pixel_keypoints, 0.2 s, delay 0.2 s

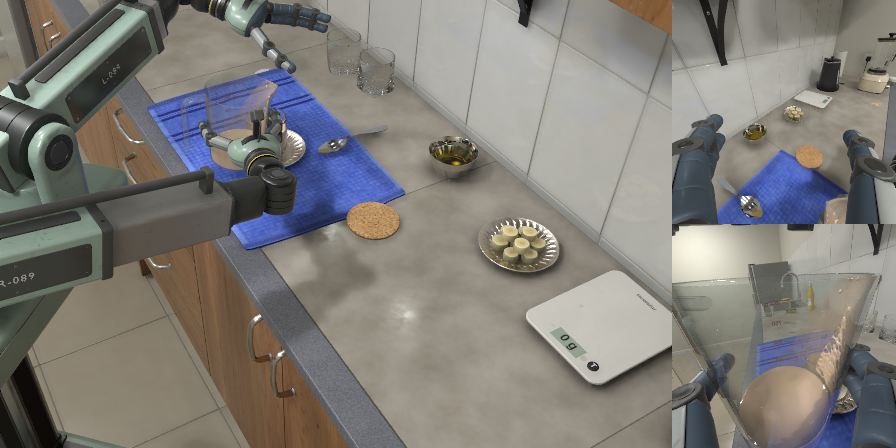R -178 -184 1412, -34 -54 77, 94 -15 31, 106, tips 0 -64 146, 12 61 147, -12 58 147. L -54 -318 1359, 89 45 -4, -37 67 -64, 126, tips 0 75 145, 12 -74 147, -12 -74 147. Camera 1864, 2 -75 -67

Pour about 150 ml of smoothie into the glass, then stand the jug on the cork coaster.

R464434482429382498491381477t500533501i500471502m500468500 L409185500452263500484198500
